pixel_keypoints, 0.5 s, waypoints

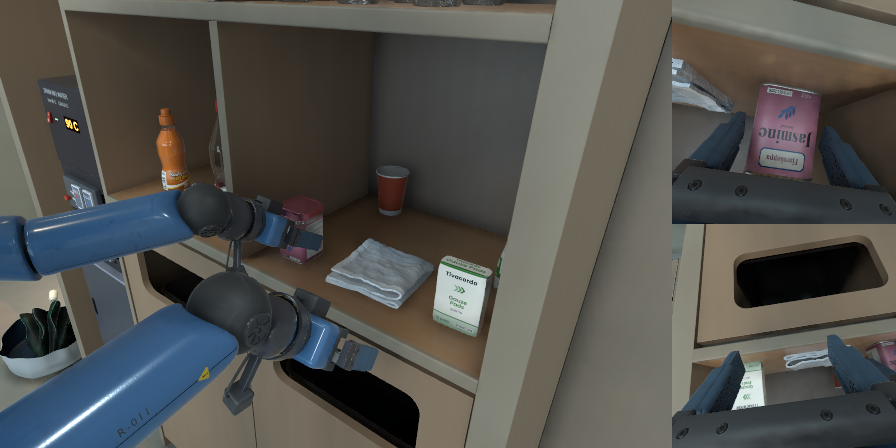R -2 154 601, 42 33 84, -82 -27 51, 94. L -74 19 840, 51 17 84, -80 -28 54, 84. Camera 445, 1 -89 -45

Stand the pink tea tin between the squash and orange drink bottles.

R451656500 L424493521446499518487524519
